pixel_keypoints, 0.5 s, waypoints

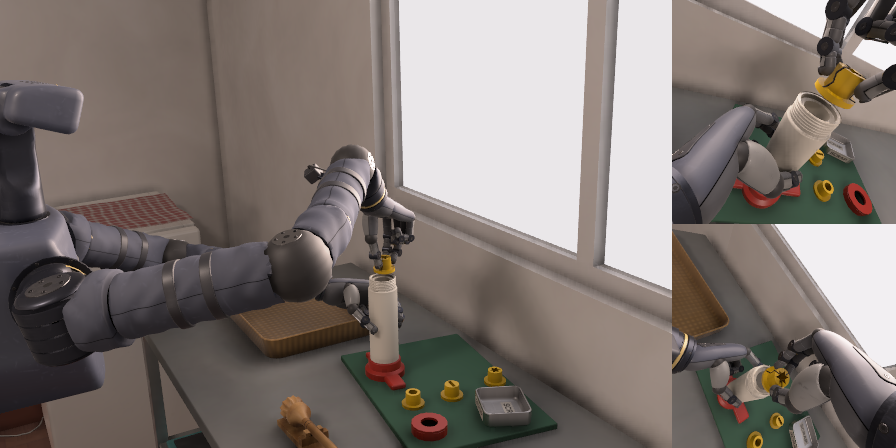R 88 62 1413, 5 95 29, 60 -26 75, 20, tips 15 28 124, 24 63 125, 7 63 125, -10 40 65, -21 39 59. L 94 186 1453, 53 66 -54, -82 21 -54, 44, tips 16 -15 124, 24 -72 125, 6 -75 125, -10 -43 56, -22 -42 51. Base. Camera 725, -5 -95 -29

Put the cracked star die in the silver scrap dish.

R595485454592586459600579451t501515496i499492498m499494497r500500494l501500496 L516580501538654504560643499t503454483i497521493m499522493r500500500l500500500 B500500500
